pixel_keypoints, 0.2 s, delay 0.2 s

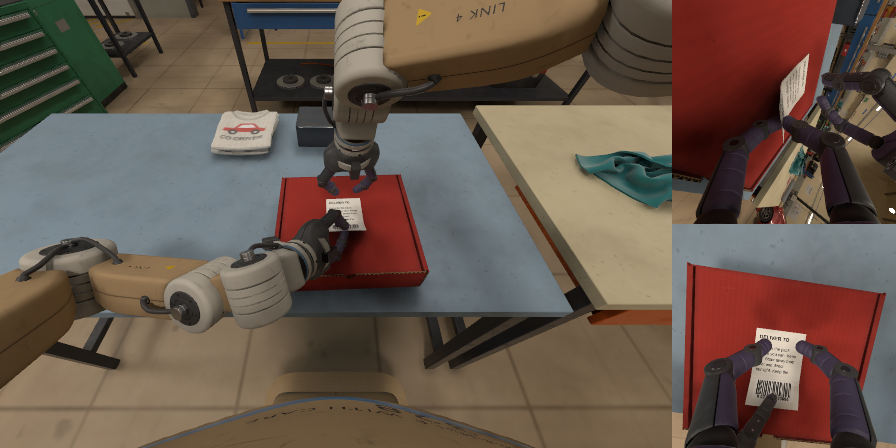R 22 -72 529, -4 36 93, 99 -11 8, 28, tips 0 -23 146, 0 22 147. L 15 10 491, 44 -27 86, -2 -96 -29, 0, tips 0 5 145, 0 -8 146. Base. Head 0 52. Camera 485, 0 -61 -79

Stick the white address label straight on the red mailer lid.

R513400517495453513520449514i500500500 L473536505506498505506513504t500492496i500513494 B500500500
